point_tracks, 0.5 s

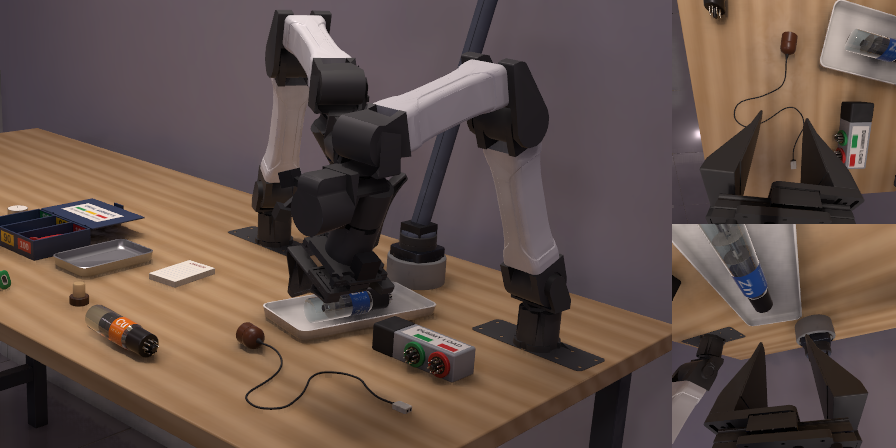R 40 20 1741, 44 76 49, -53 -22 82, 54. L -33 80 1462, -27 80 54, 82 -10 56, 54. Camera 631, 5 -96 -29
0: (326.7, 176.0, 1.683)
1: (374.2, 241.4, 1.711)
2: (348.0, 230.6, 1.771)
10: (335.0, 210.6, 1.397)
11: (333.4, 281.0, 1.482)
12: (285.9, 288.2, 1.441)

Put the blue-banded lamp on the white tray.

0: (326.4, 174.6, 1.684)
1: (373.8, 240.0, 1.712)
2: (347.6, 229.2, 1.772)
10: (335.0, 210.7, 1.397)
11: (333.4, 281.1, 1.482)
12: (285.9, 288.3, 1.441)
